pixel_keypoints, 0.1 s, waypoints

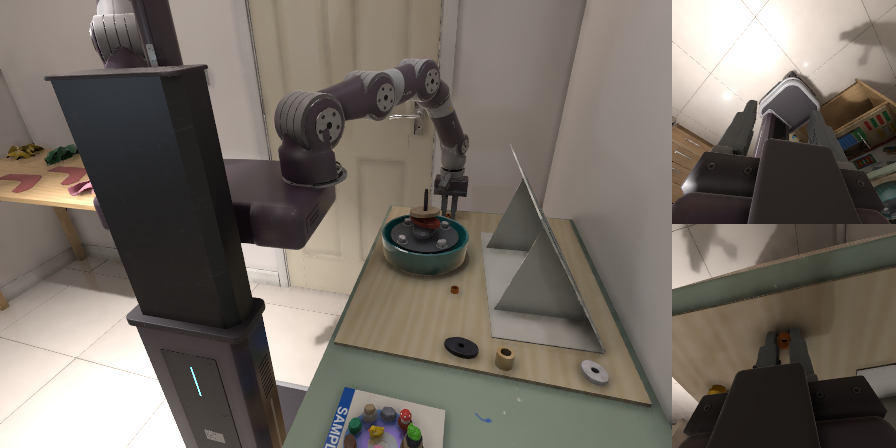R 351 -30 1173, 6 88 47, 94 10 -32, 17. L -494 -161 1141, 6 88 47, 94 -21 26, 66. Base. Camera 1367, -6 -88 -47

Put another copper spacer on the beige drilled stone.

R612412474606467473613468478 L327361500 B500500500
